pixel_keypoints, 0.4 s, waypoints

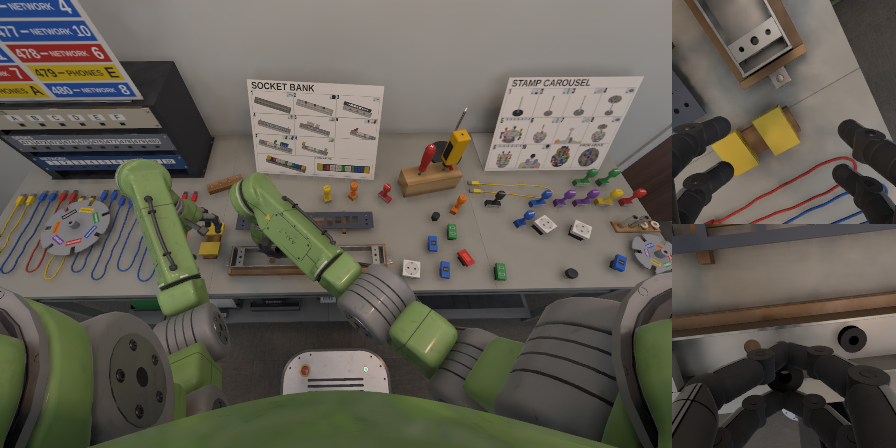R -156 69 776, 2 49 87, 100 5 -5, 0, tips 19 -1 145, 18 5 145, -18 3 145, -18 -4 146. L -362 42 748, 0 49 87, -52 75 -42, 75, tips 18 46 147, 18 -46 147, -18 -46 146, -18 46 147. Base. Camera 798, 0 -49 -87

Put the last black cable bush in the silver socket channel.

R432512519436540516444541517t499506497i500491496m500489495r500512494 L342487500350545497378500502t500500500i500500500m500500500r500501500 B500500500
